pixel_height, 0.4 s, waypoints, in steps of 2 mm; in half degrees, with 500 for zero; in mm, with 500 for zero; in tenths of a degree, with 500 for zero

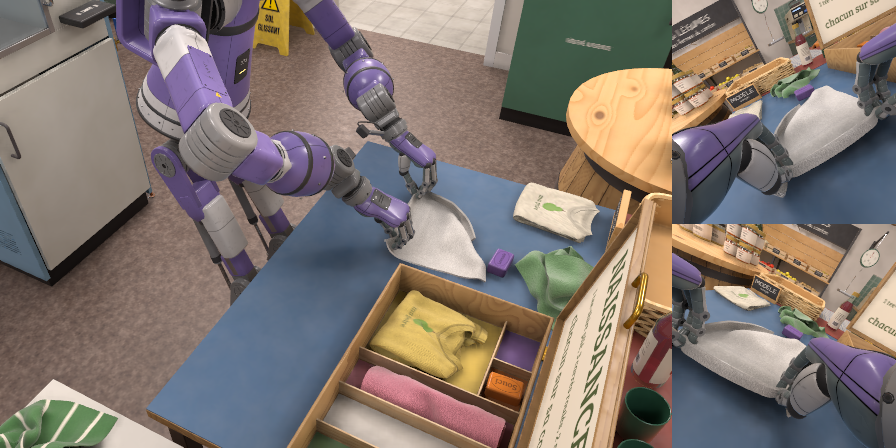R 129 866 940, 17 98 10, 93 -12 -34, 0, tips 15 45 121, 20 59 124, 4 56 123, -12 54 122. L 188 867 1090, 4 98 -20, -89 13 43, 0, tips 15 -44 122, 21 -57 125, 4 -56 125, -13 -52 122. Base. Camera 1699, 0 66 75, 100 0 0

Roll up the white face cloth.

R395220435497503492501t502512496i501489497m500497500r500500500 L419176435496507492500t506466479i498525488m501512495r500500500 B500500500
